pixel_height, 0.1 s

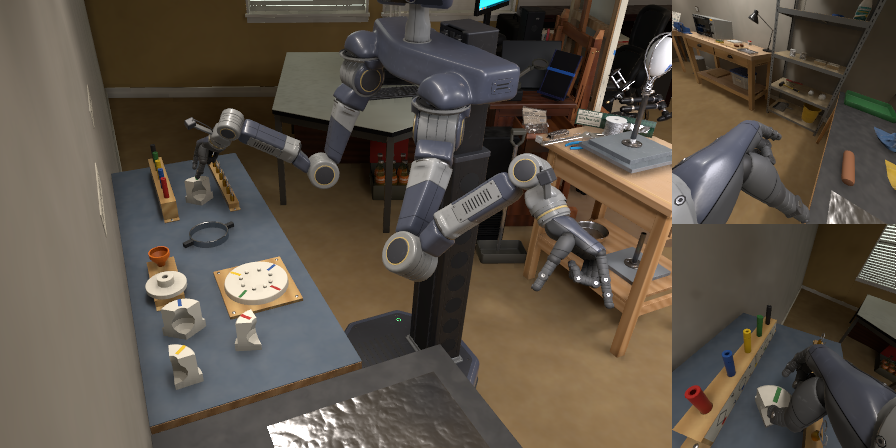R -435 777 1560, -40 91 -13, -35 -2 94, 30, tips 15 16 124, 15 78 125, 6 43 74, -10 40 66, -21 39 60. L 405 619 759, -29 70 -65, -92 -2 38, 72, tips 15 12 123, 16 -105 124, 6 -44 74, -10 -40 67, -21 -39 60. Base. Camera 885, 0 53 85, 100 1 0

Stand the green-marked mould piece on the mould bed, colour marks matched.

R196172098500500500501t500500500i500500500m500500499r500500500l500500500 L572292266500500500499t500500500i500500500m500500500r500500500l500500500 B500500500
